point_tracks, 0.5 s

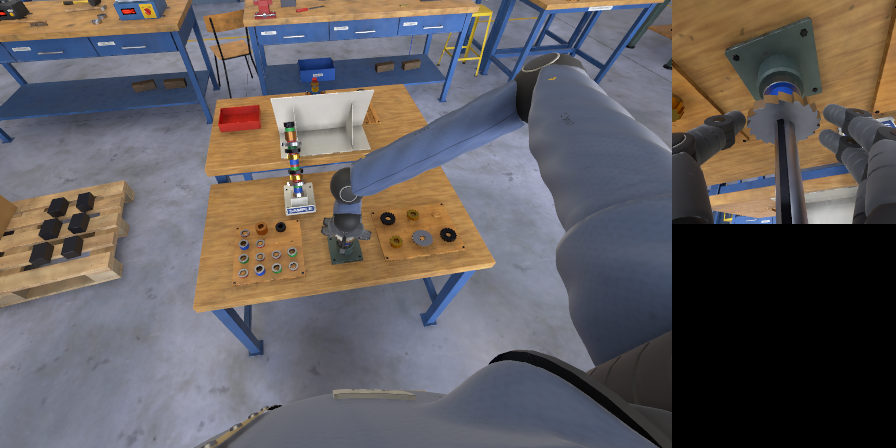R 34 32 1013, 1 18 98, -97 -22 5, 83, tips 0 -54 177, 15 52 178, -15 51 178. Base. Head -11 52. Camera 931, 0 -61 -79
0: (345.2, 226.2, 0.895)
1: (358.7, 235.1, 1.011)
2: (330.4, 228.8, 1.016)
3: (0.000, -0.054, 0.177)
4: (0.015, 0.052, 0.178)
5: (-0.015, 0.051, 0.178)
base: (0.000, 0.000, 0.000)
head: (-0.185, 0.913)

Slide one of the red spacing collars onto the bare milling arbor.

0: (340.2, 229.6, 0.875)
1: (355.9, 240.2, 0.988)
2: (325.4, 232.2, 0.997)
3: (0.000, -0.057, 0.177)
4: (0.015, 0.056, 0.178)
5: (-0.015, 0.056, 0.178)
